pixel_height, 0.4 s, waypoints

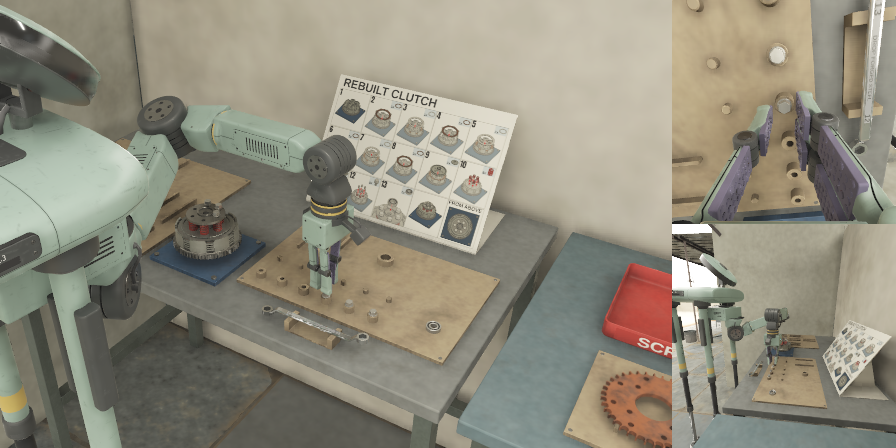R 6 801 1089, 0 100 0, -62 0 -78, 21. Base. Camera 856, 1 53 85, 100 -3 0

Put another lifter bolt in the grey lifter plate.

R326284038500502500500 B500500500
